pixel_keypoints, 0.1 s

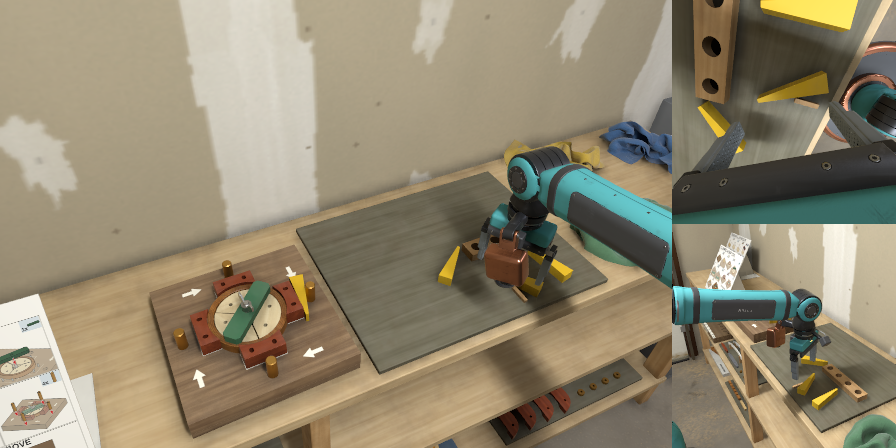R 346 81 1067, 0 75 67, 81 39 -44, 110. Camera 1710, -1 -75 -67

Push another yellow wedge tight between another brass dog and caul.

R695496509649543509715584509
